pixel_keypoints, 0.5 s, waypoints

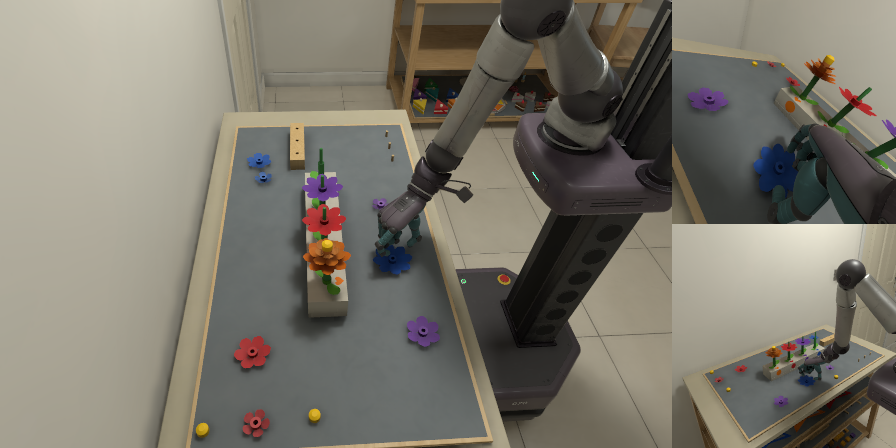R 140 63 1032, 0 82 57, -86 29 -42, 32, tips 15 14 108, 16 79 109, 6 44 74, -10 40 66, -22 39 60. Base. Camera 819, 2 -70 -72

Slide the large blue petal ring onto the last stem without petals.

R564487523569546521550557522t500500500i500500500m500500500r500500500l501501499 B500500500
